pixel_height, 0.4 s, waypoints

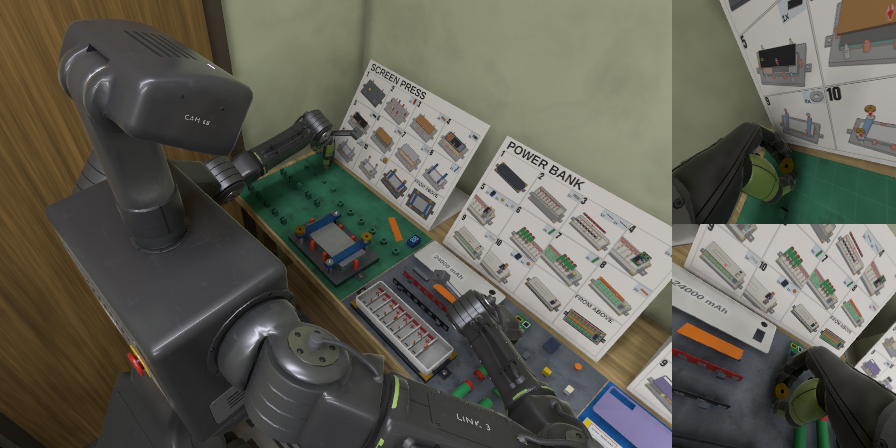R 321 847 489, 0 100 1, 88 0 48, 18, tips 15 30 124, 24 62 125, 6 64 125, -10 40 60, -21 40 54. L -15 847 1081, 0 100 0, -11 0 -99, 18, tips 15 -31 124, 24 -64 125, 6 -64 125, -10 -40 60, -21 -40 54. Base. Camera 862, 1 72 70, 100 -1 0

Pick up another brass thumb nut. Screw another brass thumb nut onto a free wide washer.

R487330050500500500485t500506499i500498499m500497499r500501497l500501497 L327159044500515499485t501490497i499506498m500504499r500499497l500499498 B500500500
